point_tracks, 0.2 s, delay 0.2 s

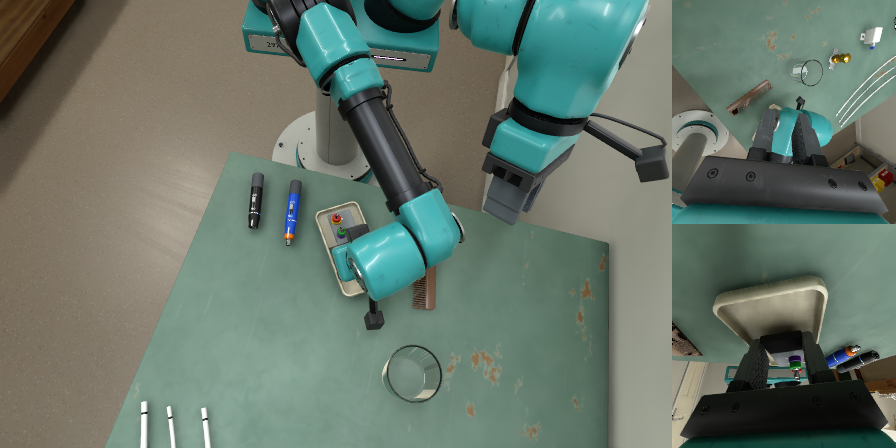R 33 49 750, -15 0 99, -94 30 -14, 43. L 197 -25 487, -6 75 66, -71 43 -56, 24. Camera 1588, 3 -40 -92
0: (369.9, 256.8, 0.631)
1: (370.6, 245.7, 0.755)
2: (337.0, 256.8, 0.745)
10: (550.8, 101.9, 0.408)
11: (499.3, 208.9, 0.474)
12: (518.1, 193.1, 0.499)

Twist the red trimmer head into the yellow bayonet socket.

0: (369.6, 259.0, 0.640)
1: (367.7, 248.5, 0.763)
2: (339.7, 257.7, 0.755)
10: (551.0, 102.0, 0.407)
11: (499.4, 208.9, 0.474)
12: (518.2, 193.1, 0.499)
